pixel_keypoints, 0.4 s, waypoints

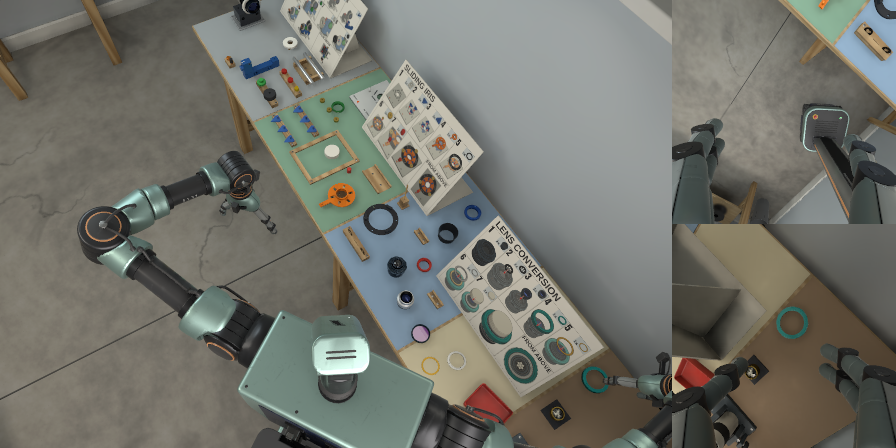R 743 416 1352, -17 27 95, 95 28 10, 78, tips 0 -48 145, 12 47 147, -12 47 146. L -236 -14 1428, -2 47 88, 90 39 -19, 126, tips 0 75 145, 12 -74 147, -12 -74 147. Base. Camera 1535, 1 -47 -88

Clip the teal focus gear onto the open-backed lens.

R782721593745726589777728581t500500500i500500500m500500501 L406457500 B500500500
